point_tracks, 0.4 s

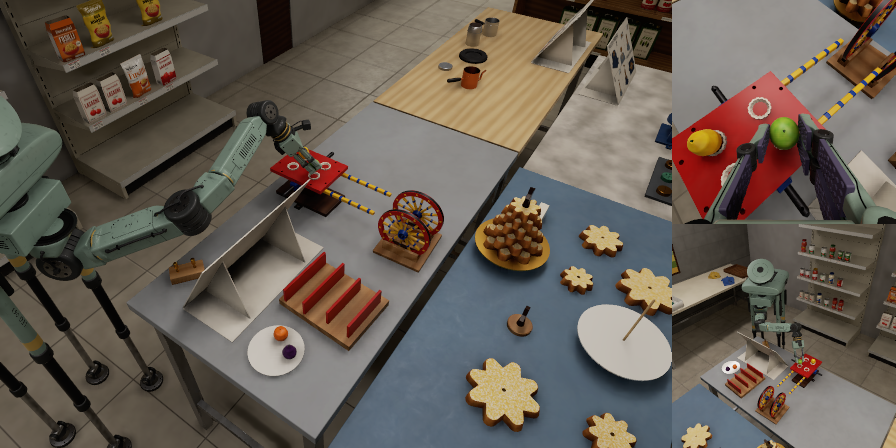R -78 -197 1554, 54 49 69, 26 68 -69, 33. Base. Camera 1140, 0 -71 -70
0: (288.1, 138.9, 1.472)
1: (308.8, 156.8, 1.572)
2: (312.6, 166.6, 1.535)
base: (0.000, 0.000, 0.000)

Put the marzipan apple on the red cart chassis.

0: (288.0, 140.6, 1.476)
1: (308.7, 158.6, 1.576)
2: (312.3, 168.1, 1.540)
